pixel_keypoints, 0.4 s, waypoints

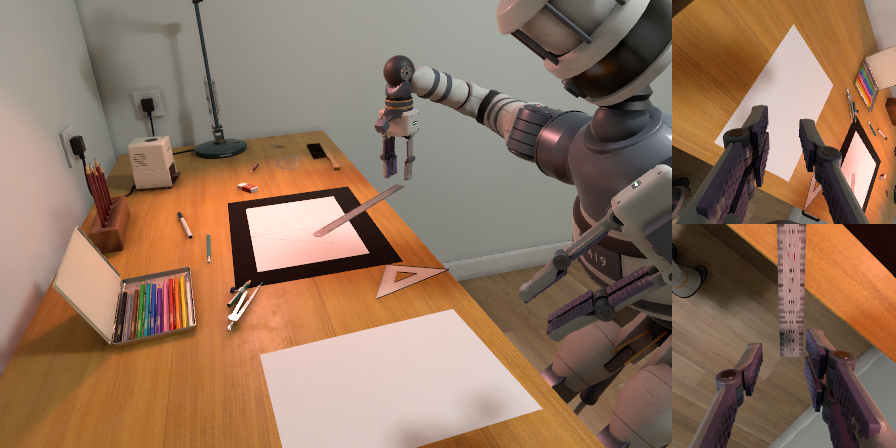R 152 -130 1185, 6 90 43, -78 -23 59, 38. L 204 74 463, -63 62 46, -65 -75 13, 28. Camera 1201, -6 -90 -43

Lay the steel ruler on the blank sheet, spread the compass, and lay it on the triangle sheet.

R558366514569441514549435513 L832496501696586501731644501
